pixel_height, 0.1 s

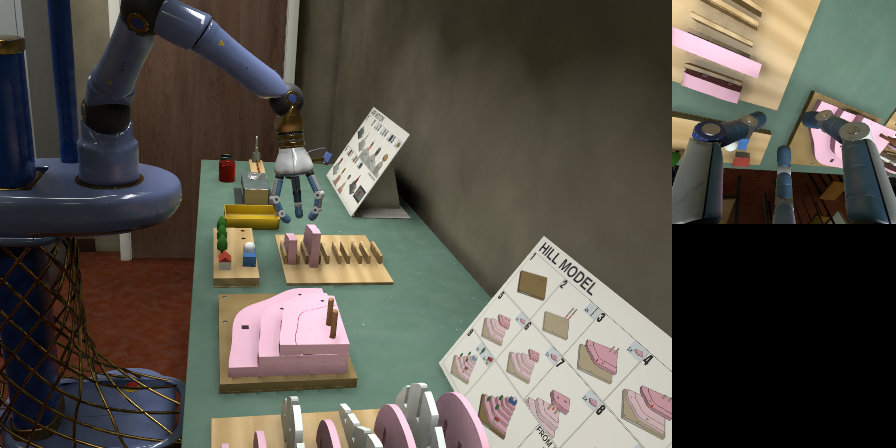R -41 457 1206, 19 96 -20, 5 -22 -98, 47, tips 0 -31 147, 27 16 147, -27 16 147. Base. Camera 617, 3 36 93, 100 -9 0

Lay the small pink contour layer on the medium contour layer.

R300211156492485509501t500500500i500500500m500500500 B500500500
